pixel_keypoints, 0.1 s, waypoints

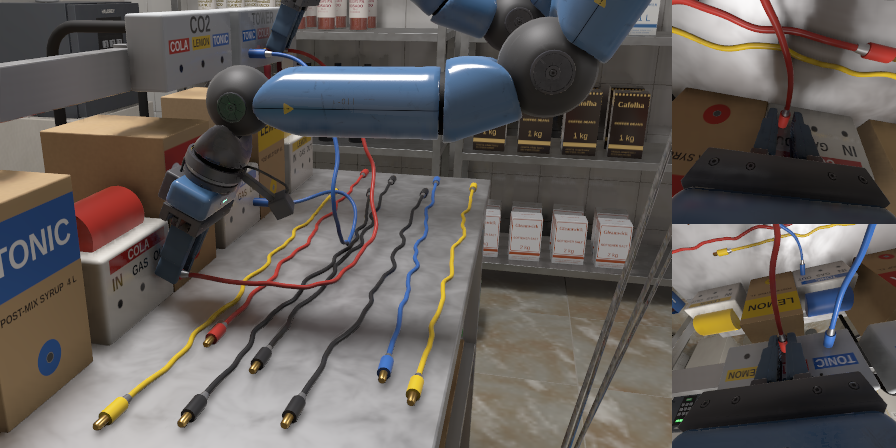R -91 -288 1116, -40 83 39, -26 31 -92, 12. L -195 50 846, -41 82 39, -26 31 -92, 21. Base. Camera 364, 0 -95 -31

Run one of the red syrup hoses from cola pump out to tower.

R465132504438229499433230508 L371437502328572498346552503 B500500500
